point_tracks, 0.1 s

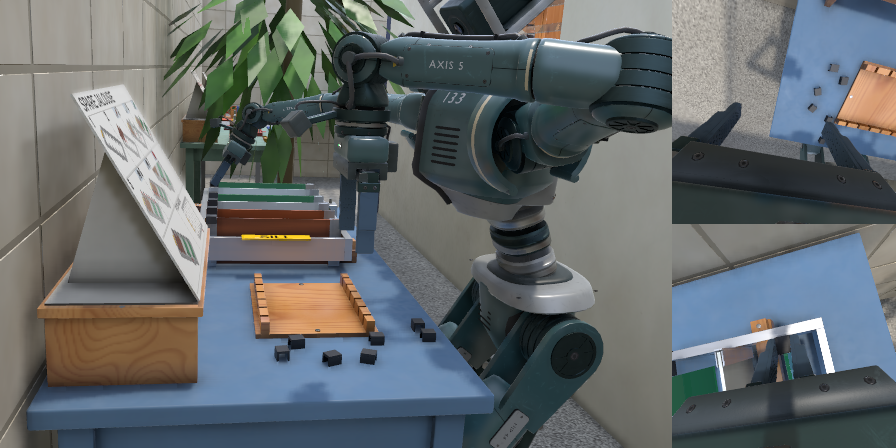R -329 -119 1814, -54 83 11, -15 -23 96, 18. L 24 9 827, -5 98 21, -16 -22 96, 110. Base. Camera 417, 5 -97 -22
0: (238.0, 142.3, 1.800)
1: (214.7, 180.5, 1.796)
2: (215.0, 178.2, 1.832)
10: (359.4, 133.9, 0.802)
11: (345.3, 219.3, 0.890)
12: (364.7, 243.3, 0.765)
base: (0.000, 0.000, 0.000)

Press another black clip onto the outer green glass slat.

0: (238.1, 141.6, 1.800)
1: (214.8, 179.3, 1.804)
2: (215.0, 178.1, 1.823)
10: (359.6, 133.9, 0.801)
11: (345.5, 219.3, 0.890)
12: (364.9, 243.3, 0.764)
